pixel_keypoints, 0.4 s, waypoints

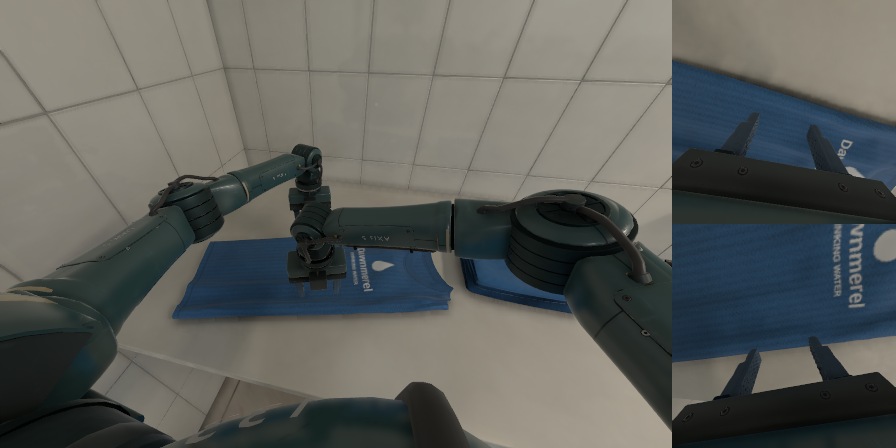R -38 147 542, -1 69 73, 99 -8 9, 66. L -70 7 715, 1 81 59, 99 -7 8, 66. Base. Head 18 40. Camera 1340, 0 -77 -64

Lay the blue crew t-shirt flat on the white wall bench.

R474551511458598513496595506 L479453504495506499466507505 E500500
